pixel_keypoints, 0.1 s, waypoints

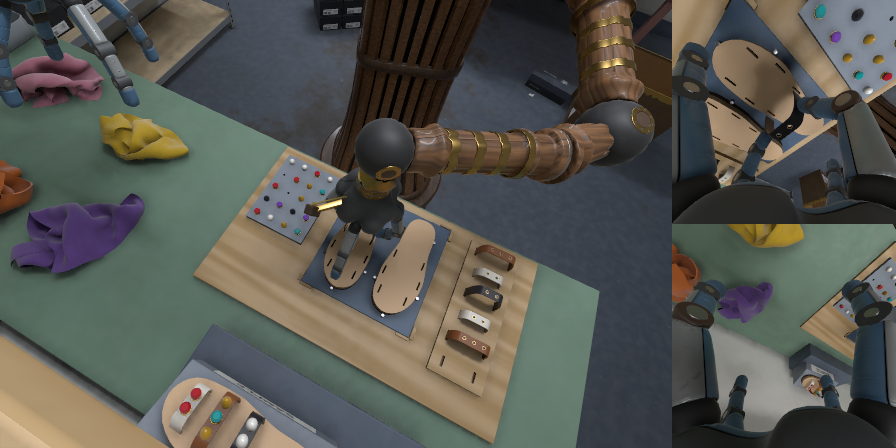R -402 -248 520, -8 65 75, 81 49 -33, 195, tips 0 -110 179, 109 0 179, 0 109 179, -109 0 179. L 58 -1 702, -3 36 93, -89 -44 14, 61, tips 0 40 179, 127 0 172, 0 -41 179, -126 0 172. Camera 743, 6 -42 -91

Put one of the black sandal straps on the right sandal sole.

R210142501220241501293305500t500500500m500500500 L531464514511490510538508513t500496499i500500500m500508498r500500500
